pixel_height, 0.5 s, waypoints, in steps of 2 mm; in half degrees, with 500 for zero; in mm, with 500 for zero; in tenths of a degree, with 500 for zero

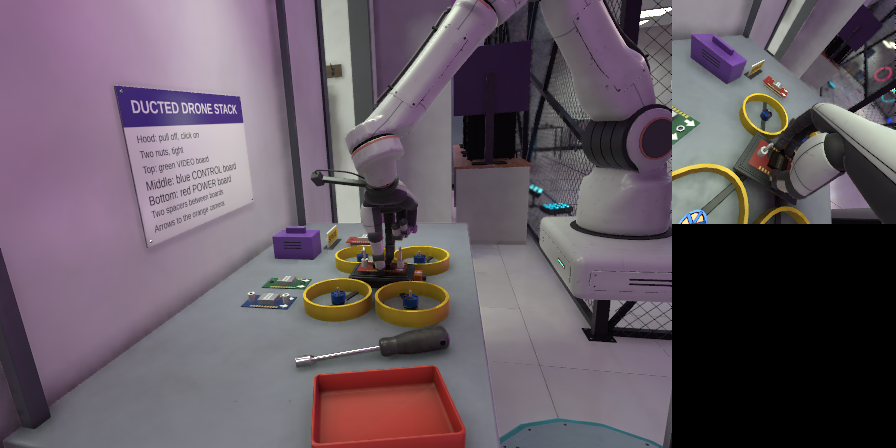R 81 294 828, 1 100 3, 26 -3 96, 38, tips 21 36 177, 34 96 178, 9 96 178, -14 57 94, -30 55 84. Base. Camera 1215, -2 25 97, 100 8 0

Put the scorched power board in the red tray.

R381256461500500500488t500504500i500492500m500493500r500500500l500500499 B500500500
